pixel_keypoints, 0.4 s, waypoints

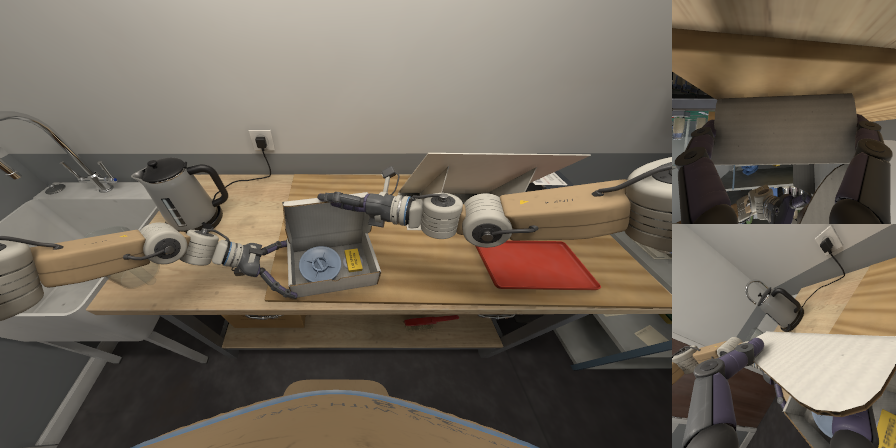R -13 -54 522, -89 -16 43, 42 13 90, 46, tips 0 -32 146, 0 31 146. L -118 122 625, 81 29 50, -14 -73 66, 126, tips 0 82 141, 0 -81 141. Base. Head 0 48. Camera 594, 0 -66 -75

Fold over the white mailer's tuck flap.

R559474470500458464512469480t500499501i500500501 L414550500457533500457600500t500472509i500543509 B501500500 E501499
